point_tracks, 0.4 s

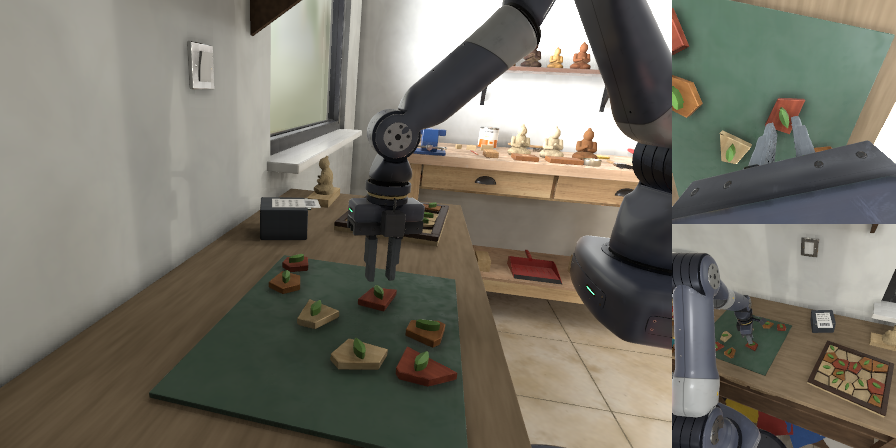R 73 79 691, -5 95 31, 97 -2 22, 24. Base. Camera 344, 5 -95 -30
0: (385.7, 200.6, 0.654)
1: (366.5, 271.8, 0.686)
2: (392.0, 270.5, 0.696)
base: (0.000, 0.000, 0.000)

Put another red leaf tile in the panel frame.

0: (385.6, 200.7, 0.656)
1: (366.4, 271.8, 0.688)
2: (391.9, 270.5, 0.698)
